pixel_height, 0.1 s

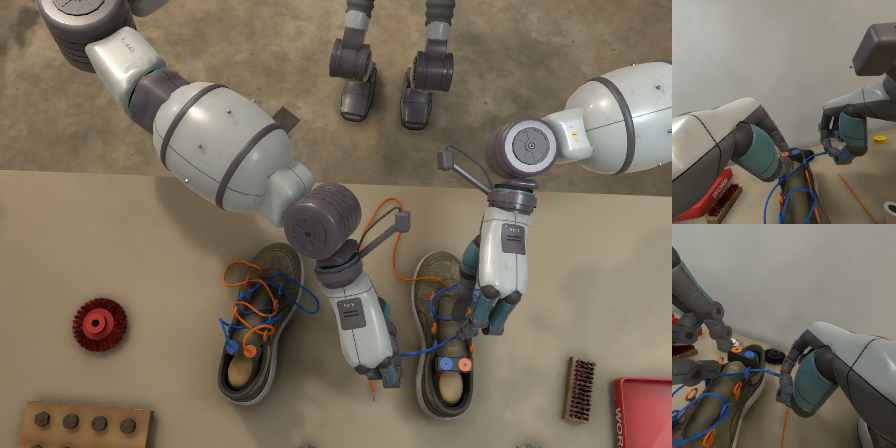R 72 916 49, 36 89 -27, -1 -29 -96, 0, tips 25 48 133, 29 65 135, 9 55 79. L 170 865 100, -30 76 -58, -12 57 81, 3, tips 22 -41 153, 24 -75 155, 9 -55 93. Base. Camera 1023, -1 96 27, 100 1 0

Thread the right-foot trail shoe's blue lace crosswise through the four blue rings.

R388363121504498518500t501509495i501492495m500500500 L463319157500500500501t500500500i500500501m500500500 B500500500
